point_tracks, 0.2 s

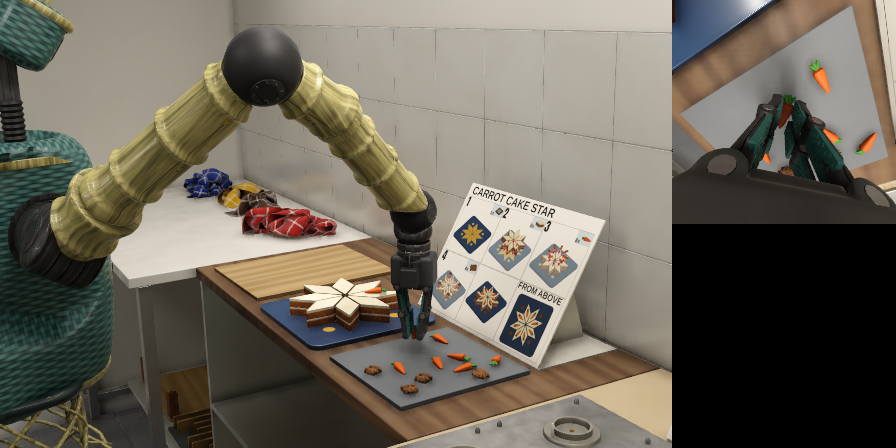R 153 198 1695, 4 97 25, 95 4 -30, 15. Base. Camera 677, -4 -97 -25
0: (413.1, 266.2, 1.665)
1: (405.4, 324.9, 1.701)
2: (422.9, 326.3, 1.690)
base: (0.000, 0.000, 0.000)

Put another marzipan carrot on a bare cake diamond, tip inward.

0: (404.2, 249.4, 1.702)
1: (397.3, 307.1, 1.738)
2: (413.3, 308.6, 1.726)
